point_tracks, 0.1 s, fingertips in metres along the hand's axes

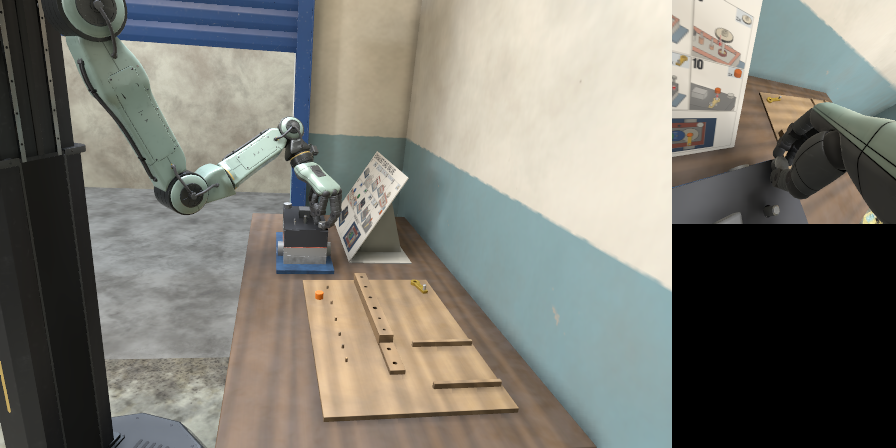R -36 -8 1270, -6 94 33, 78 25 -57, 15, tips 19 37 148, 31 71 150, 7 72 149, -13 52 67. Base. Camera 1343, 7 -94 -32
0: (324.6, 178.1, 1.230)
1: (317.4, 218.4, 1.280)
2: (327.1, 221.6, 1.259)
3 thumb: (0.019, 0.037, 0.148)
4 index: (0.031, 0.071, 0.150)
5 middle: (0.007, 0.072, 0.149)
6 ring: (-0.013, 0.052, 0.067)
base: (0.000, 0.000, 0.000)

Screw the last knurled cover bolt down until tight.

0: (324.3, 177.8, 1.230)
1: (319.4, 218.8, 1.275)
2: (324.5, 220.7, 1.262)
3 thumb: (0.021, 0.052, 0.144)
4 index: (0.030, 0.062, 0.147)
5 middle: (0.007, 0.066, 0.146)
